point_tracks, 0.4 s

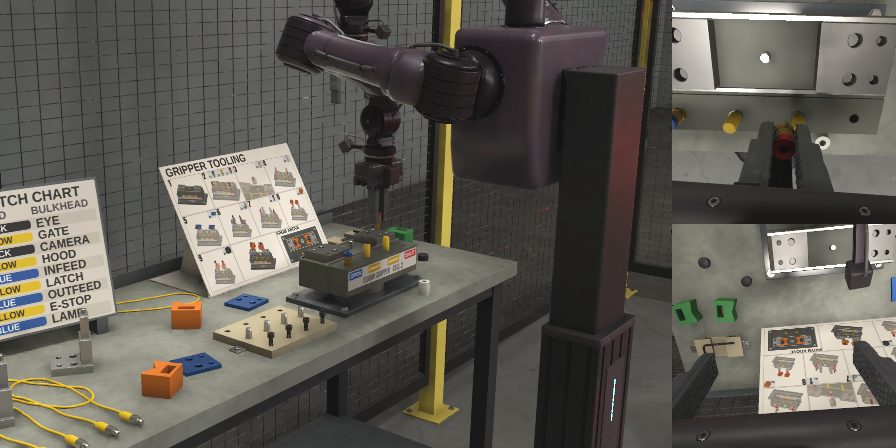R 37 -286 2103, -1 97 25, -62 19 -76, 110. L 89 -16 2018, -2 97 25, 66 -17 73, 16. Base. Camera 657, 1 -97 -25
0: (352.4, 39.9, 2.072)
1: (368.7, 92.1, 2.152)
2: (333.5, 97.3, 2.053)
10: (378.1, 160.3, 1.988)
11: (381.7, 214.1, 2.031)
12: (371.2, 216.9, 2.005)
base: (0.000, 0.000, 0.000)

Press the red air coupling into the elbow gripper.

0: (352.9, 39.9, 2.073)
1: (369.2, 92.1, 2.153)
2: (334.0, 97.3, 2.054)
10: (402.1, 166.8, 2.043)
11: (403.6, 219.8, 2.079)
12: (396.7, 221.1, 2.066)
